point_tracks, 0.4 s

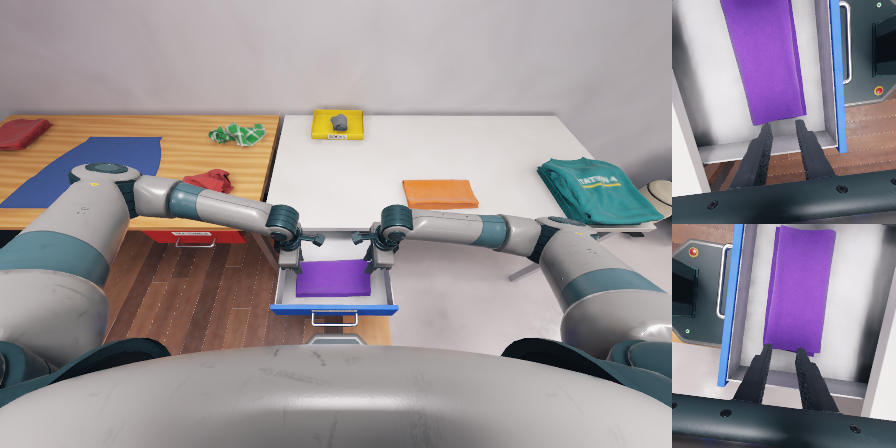R 107 135 746, -14 53 83, -1 -84 54, 34. L -123 136 747, 1 54 84, 0 84 -54, 34. Base. Head 0 57. Camera 1571, 0 -54 -84
0: (377.9, 247.6, 0.646)
1: (367.9, 271.2, 0.732)
2: (366.5, 256.1, 0.761)
10: (291.7, 247.8, 0.646)
11: (297.4, 271.5, 0.733)
12: (298.8, 256.4, 0.762)
base: (0.000, 0.000, 0.000)
head: (0.001, 1.000)

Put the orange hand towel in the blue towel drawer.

0: (375.7, 222.1, 0.656)
1: (366.8, 248.4, 0.741)
2: (365.6, 234.3, 0.770)
10: (292.4, 222.3, 0.655)
11: (299.9, 248.7, 0.742)
12: (301.2, 234.6, 0.771)
head: (-0.001, 0.999)
